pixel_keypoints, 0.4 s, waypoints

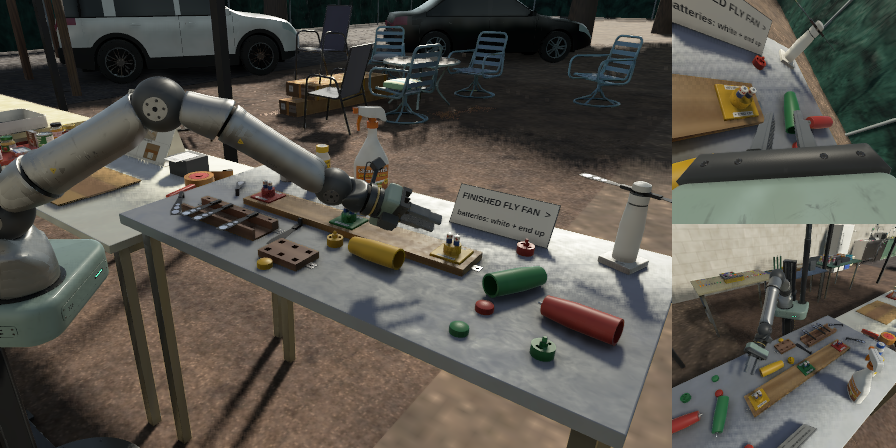R 202 -4 1079, 93 32 16, 29 -41 -87, 26. Base. Camera 566, 0 -91 -41

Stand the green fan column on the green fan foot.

R557507479606532483614532477 B500500500
